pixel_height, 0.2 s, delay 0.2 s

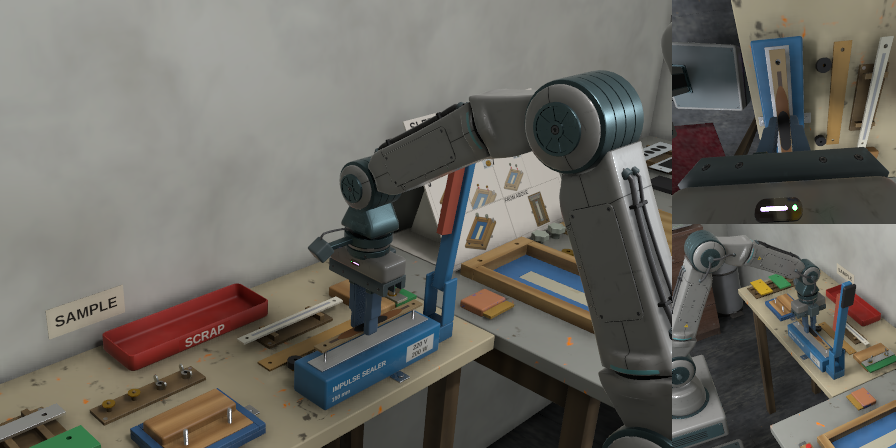R 62 637 1098, 0 100 1, -69 -1 73, 17. Camera 727, 1 40 92, 100 -3 0

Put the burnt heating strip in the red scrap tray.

R315308098505500505483
